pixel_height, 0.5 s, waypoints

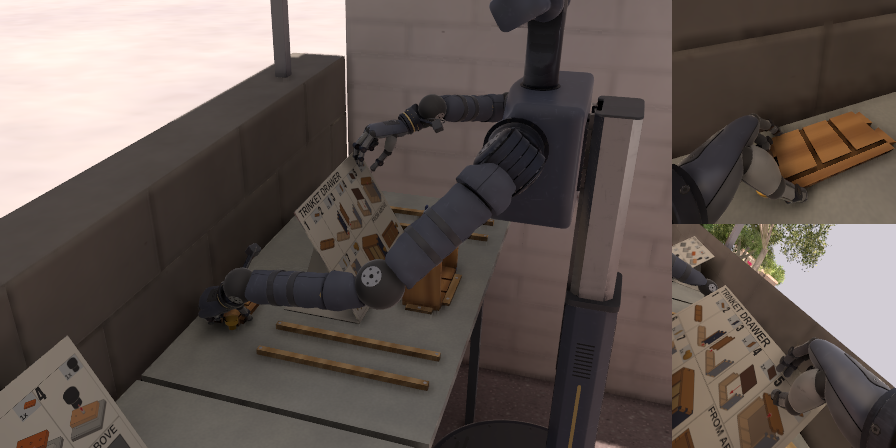R 63 692 1734, -46 88 -15, -84 -48 -25, 26, tips 15 26 124, 24 67 126, 7 67 126, -9 40 66, -21 39 59. L -278 933 1415, 17 87 47, 94 1 -35, 59, tips 17 5 124, 15 -95 125, 6 -43 63, -10 -41 57, -21 -41 52. Base. Camera 946, -1 45 89, 100 3 0

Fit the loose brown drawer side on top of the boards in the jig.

R366162254500500500501t500500500m500500500r500500500l500500500 L210333013500497501485t497484501i501514501m500499499r499499499l500499500 B500500500
